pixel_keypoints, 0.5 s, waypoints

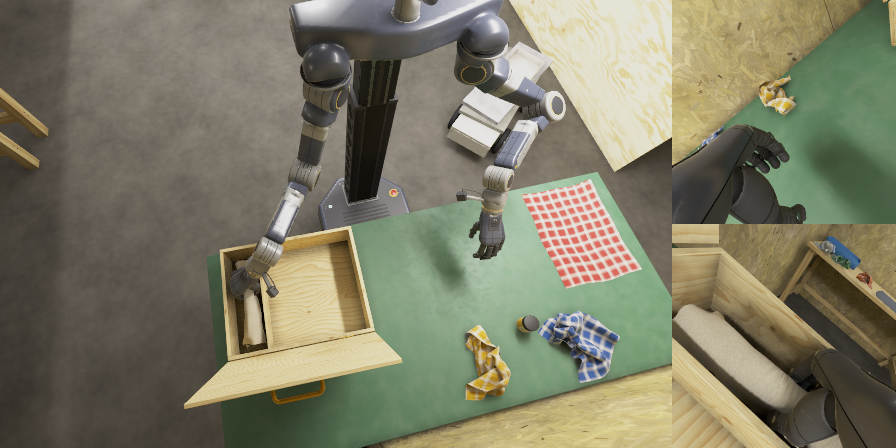R -277 226 1172, 6 46 89, -92 37 -13, 10, tips 17 32 125, 21 60 126, 4 56 125, -13 52 122, -28 53 109. L 444 67 1159, -6 46 89, -9 -89 45, 52, tips 15 -13 125, 21 -80 125, 4 -80 125, -13 -81 122, -27 -83 109. Base. Camera 2060, 0 -39 -92

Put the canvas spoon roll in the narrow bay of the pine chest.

R403587510418602508412605510t499516494i500490497m500497499r500500500l501500500 L653505500634517498640543502t500500500i500500501r500500500l500500500
